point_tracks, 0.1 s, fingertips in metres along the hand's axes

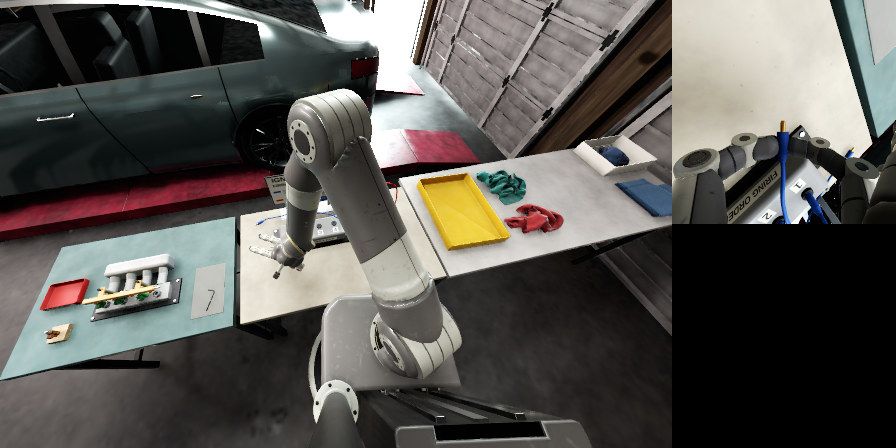R -212 147 908, -36 34 87, -82 -55 -12, 7, tips 0 -18 157, 30 126 156, 0 12 159, -30 126 156. Base. Camera 1653, 0 -54 -84
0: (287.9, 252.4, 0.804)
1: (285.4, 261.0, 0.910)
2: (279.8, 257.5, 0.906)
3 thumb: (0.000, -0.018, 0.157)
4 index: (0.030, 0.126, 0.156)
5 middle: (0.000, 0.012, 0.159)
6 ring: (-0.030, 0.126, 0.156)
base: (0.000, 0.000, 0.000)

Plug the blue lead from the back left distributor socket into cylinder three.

0: (295.9, 252.5, 0.799)
1: (290.3, 259.2, 0.904)
2: (285.9, 257.0, 0.899)
3 thumb: (0.000, -0.004, 0.150)
5 middle: (0.000, -0.010, 0.146)
